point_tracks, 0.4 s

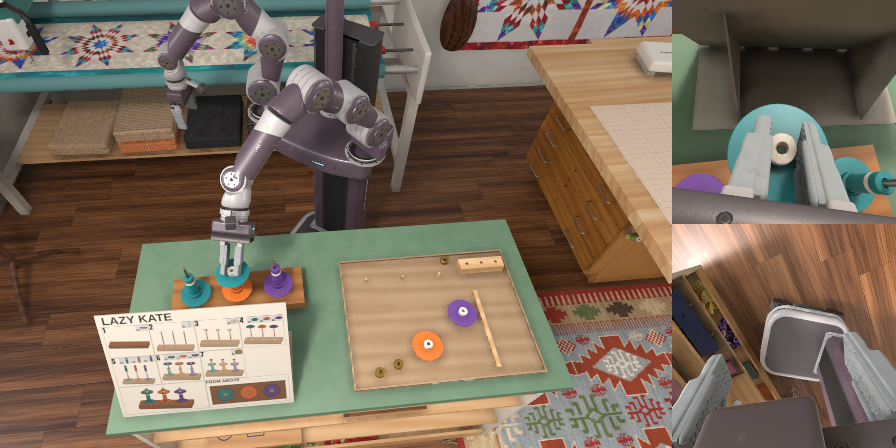R -505 -371 1491, -3 59 81, 13 -80 59, 94. L -259 112 1079, -10 98 15, -99 -11 4, 22. Base. Camera 2021, 2 -59 -80
0: (177.4, 84.5, 1.394)
1: (181.0, 125.4, 1.457)
2: (192.1, 103.6, 1.524)
10: (233.2, 220.7, 1.061)
11: (221.5, 267.6, 1.080)
12: (238.4, 269.5, 1.078)
base: (0.000, 0.000, 0.000)

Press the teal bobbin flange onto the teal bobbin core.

0: (177.4, 84.5, 1.394)
1: (180.9, 125.4, 1.457)
2: (192.1, 103.7, 1.525)
10: (196.2, 211.2, 1.054)
11: (185.4, 257.8, 1.075)
12: (193.0, 259.6, 1.073)
